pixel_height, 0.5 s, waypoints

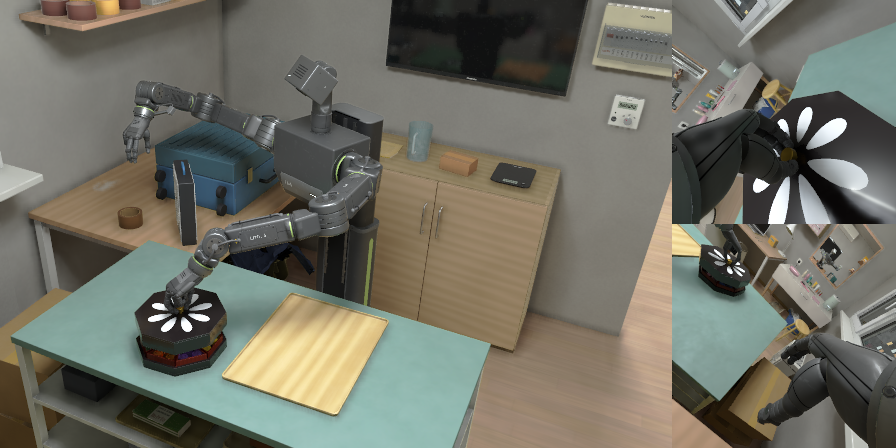R -568 841 1930, 0 100 0, -32 0 -95, 70, tips 13 -2 105, 20 80 105, 5 81 106, -8 34 55, -18 33 50. L -340 1021 1383, 0 100 1, 88 0 48, 13, tips 13 -27 104, 20 -52 105, 5 -52 105, -9 -35 47, -18 -35 43. Base. Camera 1143, 3 48 88, 100 -6 0

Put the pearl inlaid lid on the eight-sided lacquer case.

R140154302500500500499t500500500i500500500m500500500r500500500l500500500 L179312110499499500487t501490497i499505498m500504498r500500500l500500500 B500500500
